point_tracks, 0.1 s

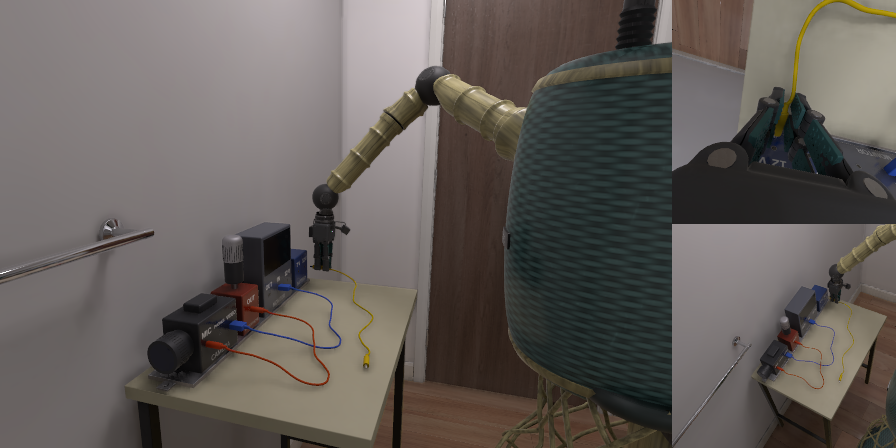R -44 137 1379, -4 98 21, -30 19 -94, 12. Base. Camera 495, 0 -98 -20
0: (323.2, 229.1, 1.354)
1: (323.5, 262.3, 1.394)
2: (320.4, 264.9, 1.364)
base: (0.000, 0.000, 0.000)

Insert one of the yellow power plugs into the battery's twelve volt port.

0: (319.1, 229.3, 1.354)
1: (318.9, 262.9, 1.388)
2: (316.9, 264.6, 1.369)
